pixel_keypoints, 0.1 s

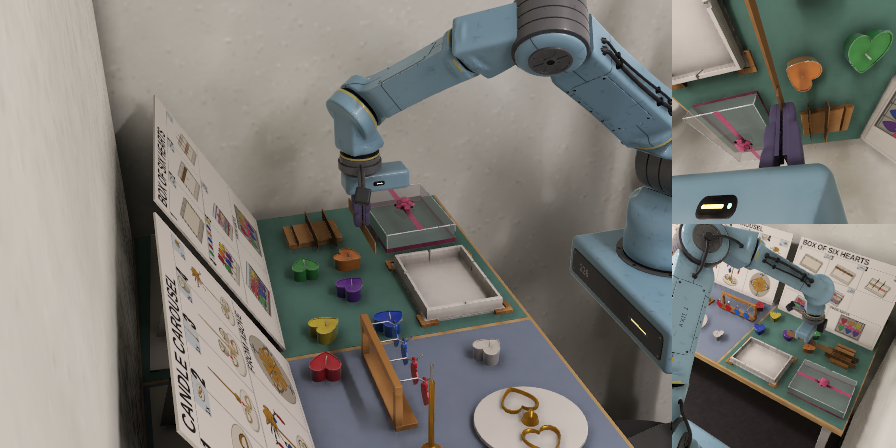R 41 -10 1457, 3 88 47, -97 14 -19, 1. Camera 745, -4 -89 -46

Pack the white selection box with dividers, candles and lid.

R555401475561501476551504477
